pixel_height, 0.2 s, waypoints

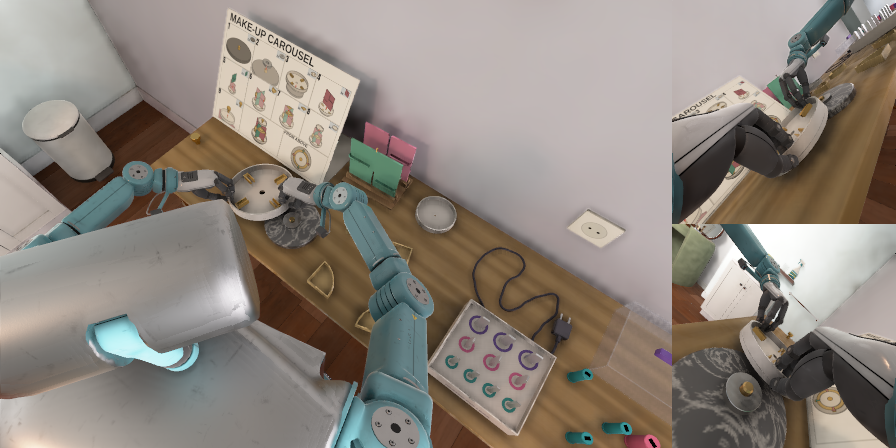R -123 875 539, -35 91 20, -77 -40 49, 3, tips 15 36 124, 24 53 126, 6 54 125. L -292 884 564, 49 87 8, -83 49 -26, 3, tips 15 -34 124, 24 -52 126, 7 -53 125. Base. Camera 923, 1 88 47, 100 -1 0

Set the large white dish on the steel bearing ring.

R287198061505500505497t500510497i498496498m500496498 L225190060505500505497t501486496i498507497m499503499 B500500500
